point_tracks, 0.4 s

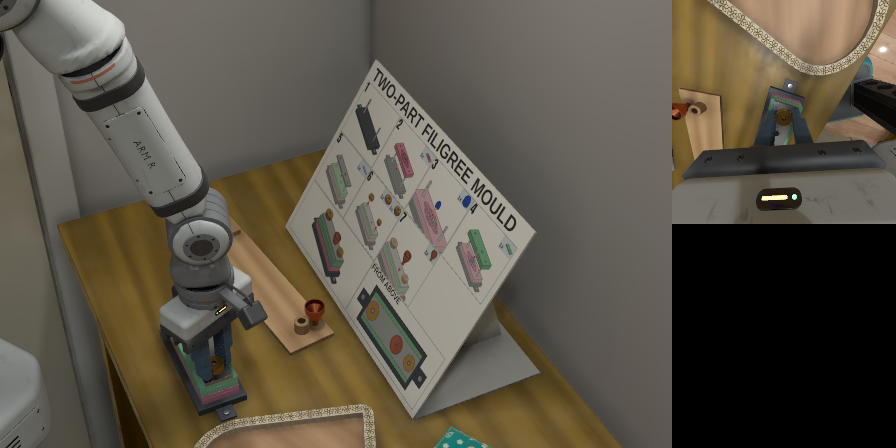R -152 172 1391, 0 76 65, -66 49 -57, 22. Base. Camera 1093, 0 -76 -65
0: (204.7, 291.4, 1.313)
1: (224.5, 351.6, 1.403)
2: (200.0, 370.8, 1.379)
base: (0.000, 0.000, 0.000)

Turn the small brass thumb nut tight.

0: (204.3, 291.8, 1.313)
1: (220.4, 362.1, 1.390)
2: (204.2, 361.1, 1.392)
